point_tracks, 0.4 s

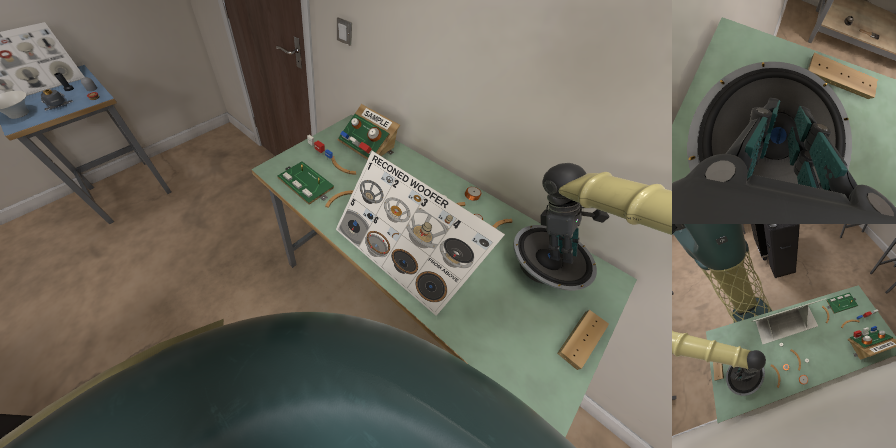R 652 81 803, 36 82 45, -73 55 -42, 24. Base. Camera 807, 0 -60 -80
0: (562.9, 216.5, 0.750)
1: (565.8, 246.8, 0.813)
2: (559.8, 255.8, 0.794)
base: (0.000, 0.000, 0.000)

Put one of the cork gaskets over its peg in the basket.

0: (567.6, 209.3, 0.728)
1: (570.5, 239.6, 0.793)
2: (566.1, 249.5, 0.773)
